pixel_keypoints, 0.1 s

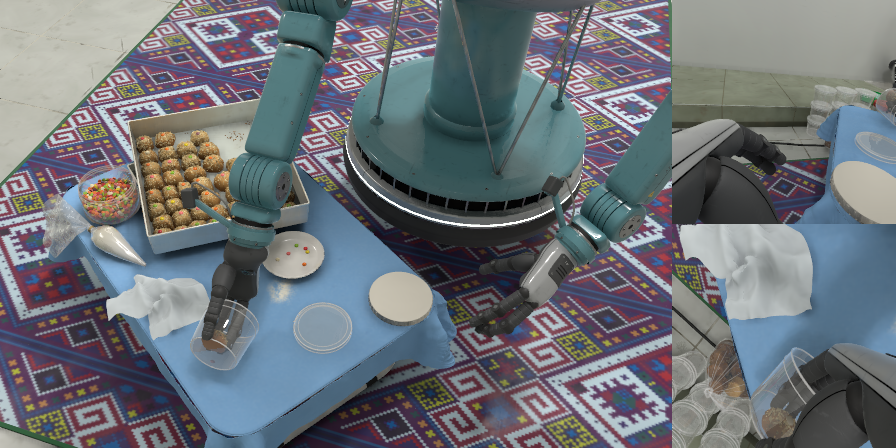R -168 153 934, -30 84 -45, 7 49 87, 28, tips 15 25 125, 21 68 126, 4 69 126. L 222 107 1033, -75 31 59, 24 -70 68, 92, tips 15 7 124, 21 -100 125, 4 -100 125. Camera 851, 2 -70 -72

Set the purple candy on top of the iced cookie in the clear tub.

R409552505375656509379670494t500507499i500497499m500497499 L719572500649566499642646502t500500500i500500500m500500500
